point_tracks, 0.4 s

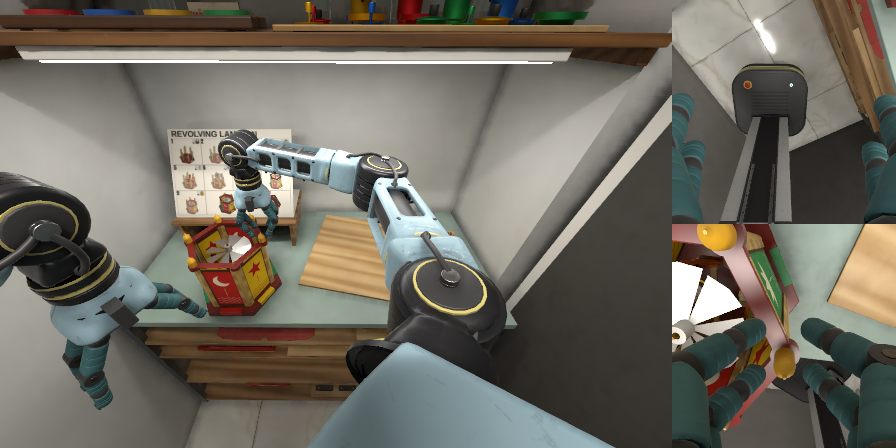R -205 10 659, 0 77 64, 99 -9 11, 22, tips 19 -19 131, 19 19 131, -19 22 132, -19 -21 132. L -262 166 339, 0 77 63, 50 -55 67, 112, tips 19 66 131, 19 -66 131, -19 -66 131, -19 66 131. Base. Head -60 39. Camera 1458, 0 -77 -64
0: (249.8, 188.6, 0.582)
1: (251.8, 227.2, 0.656)
2: (267.4, 225.8, 0.661)
3: (0.019, -0.019, 0.131)
4: (0.019, 0.019, 0.131)
5: (-0.019, 0.022, 0.132)
6: (-0.019, -0.021, 0.132)
10: (94.5, 289.6, 0.263)
11: (190.6, 304.8, 0.383)
12: (93.1, 388.0, 0.295)
13: (0.019, 0.066, 0.131)
14: (0.019, -0.066, 0.131)
15: (-0.019, -0.066, 0.131)
16: (-0.019, 0.066, 0.131)
base: (0.000, 0.000, 0.000)
head: (-1.043, 0.684)

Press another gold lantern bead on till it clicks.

0: (250.7, 192.3, 0.587)
1: (252.3, 230.2, 0.662)
2: (268.2, 228.8, 0.666)
5: (-0.019, 0.020, 0.131)
6: (-0.019, -0.020, 0.131)
10: (93.7, 290.4, 0.262)
11: (190.4, 305.2, 0.382)
12: (92.6, 389.1, 0.294)
head: (-1.041, 0.685)
